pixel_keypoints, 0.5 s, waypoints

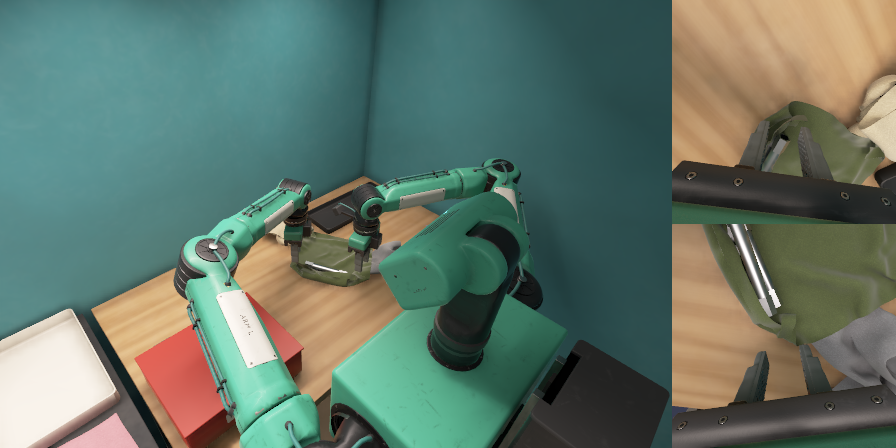R 73 109 1113, -3 79 61, 45 -53 71, 36. L -117 86 1151, -4 79 61, 4 -61 79, 34. Base. Camera 841, 3 -79 -61

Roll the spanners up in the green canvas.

R525514509518570512526556505 L458493499460533499458551499 B500500500
